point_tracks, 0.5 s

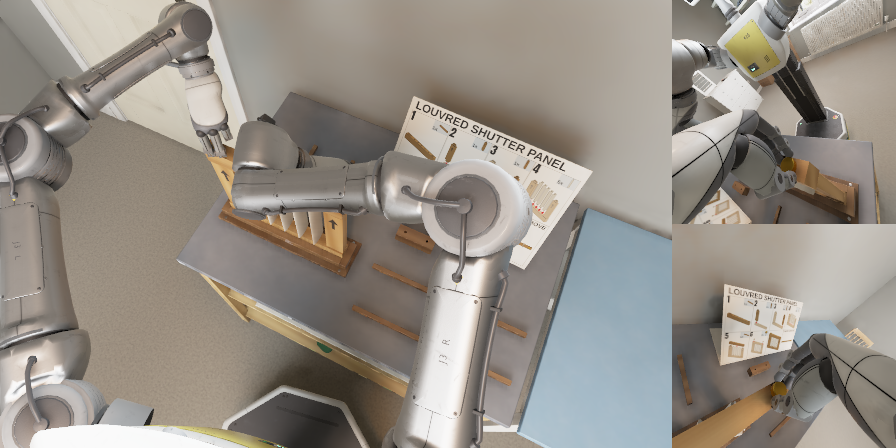R -3 -55 882, 2 41 91, 99 -12 3, 18, tips 16 32 134, 27 67 136, 6 67 136, -11 46 60. L -251 -168 941, 2 42 91, -29 -87 41, 19, tips 16 -33 134, 26 -67 135, 7 -67 135, -11 -47 60. Base. Camera 1100, -2 -42 -91
0: (331.5, 162.0, 0.773)
1: (323.5, 196.1, 0.881)
2: (343.0, 193.8, 0.883)
3: (0.016, 0.032, 0.134)
4: (0.027, 0.067, 0.136)
5: (0.006, 0.067, 0.136)
6: (-0.011, 0.046, 0.060)
10: (197.3, 104.7, 0.832)
11: (213.0, 135.2, 0.948)
12: (216.4, 149.9, 0.933)
13: (0.016, -0.033, 0.134)
14: (0.026, -0.067, 0.135)
15: (0.007, -0.067, 0.135)
16: (-0.011, -0.047, 0.060)
base: (0.000, 0.000, 0.000)

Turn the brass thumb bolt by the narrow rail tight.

0: (330.9, 159.7, 0.765)
1: (320.1, 196.9, 0.872)
2: (344.8, 190.0, 0.877)
3: (0.014, 0.025, 0.134)
4: (0.026, 0.074, 0.136)
5: (0.007, 0.075, 0.136)
6: (-0.011, 0.045, 0.063)
10: (196.0, 101.6, 0.824)
11: (209.2, 130.9, 0.943)
12: (217.7, 148.9, 0.924)
13: (0.015, -0.026, 0.134)
14: (0.025, -0.075, 0.135)
15: (0.007, -0.075, 0.135)
16: (-0.011, -0.046, 0.063)
